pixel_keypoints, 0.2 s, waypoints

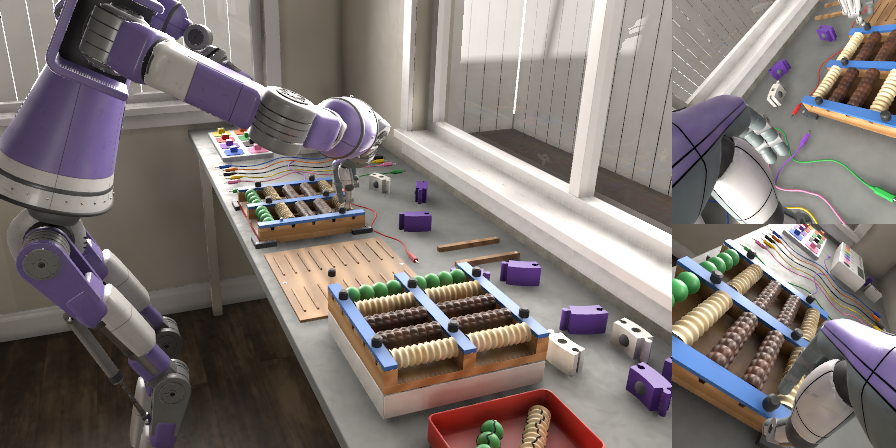R 19 -52 1491, 1 92 39, -32 -37 87, 15, tips 15 26 125, 15 68 125, 6 44 72, -10 41 65. L -262 -301 1774, 1 92 39, -98 -7 19, 61, tips 15 -9 124, 21 -85 125, 4 -85 125, -12 -85 122. Base. Camera 611, -1 -92 -39

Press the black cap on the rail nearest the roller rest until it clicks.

R509394494511473497507467493t500500500i500499500m500500501r500500501 L400267500388332500418334499t500501500i500500500m500499499r500501501
